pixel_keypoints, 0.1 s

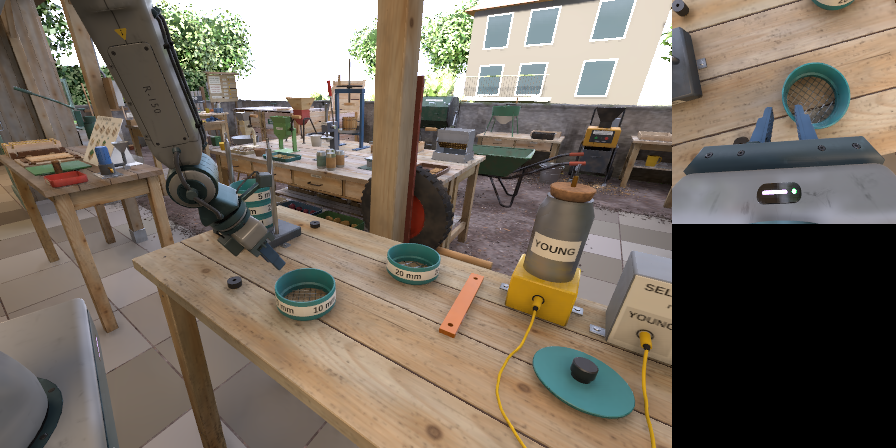R -127 71 625, 41 62 66, 66 30 -69, 30. Base. Camera 408, -1 -92 -40

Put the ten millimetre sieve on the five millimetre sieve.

R410509533437554529450569530 B500500500
